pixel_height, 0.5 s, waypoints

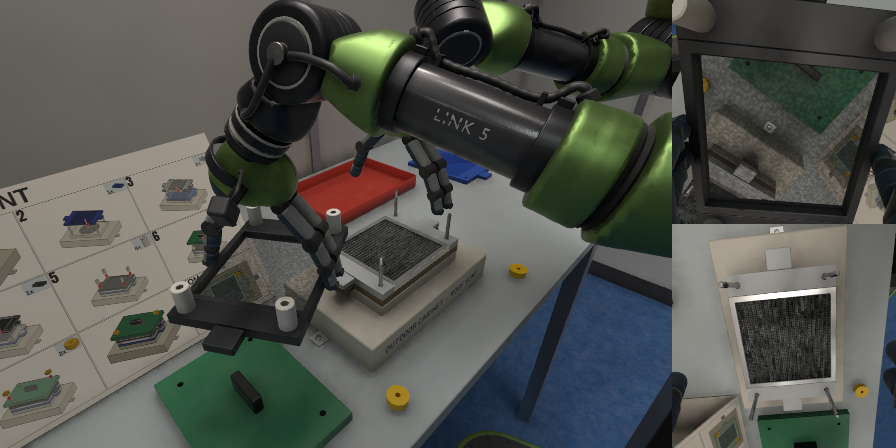R 79 271 539, 0 100 1, 68 0 -73, 126, tips 0 -85 139, 12 84 141, -12 84 140. L -89 273 359, 1 100 1, -97 1 26, 126, tips 0 77 144, 12 -77 145, -12 -77 145. Base. Camera 467, -2 53 85, 100 4 0

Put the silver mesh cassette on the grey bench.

R387239106499500500500t500500500i500500500m500500500 L227291191499484501496t500470508i500525507m500525507 B500500500
